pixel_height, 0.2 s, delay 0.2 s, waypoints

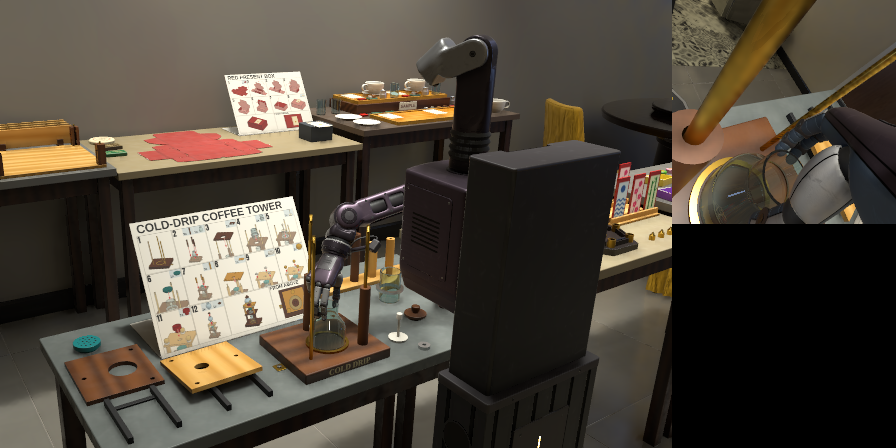R 5 667 1356, 0 100 0, -46 0 -89, 52, tips 12 5 105, 20 70 106, 6 70 105, -8 35 48, -18 34 43. Base. Camera 777, 1 33 94, 100 -3 0

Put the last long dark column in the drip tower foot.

R328295140500500500515t501495500i500509500m500509500r500499506l500499506 B500500500
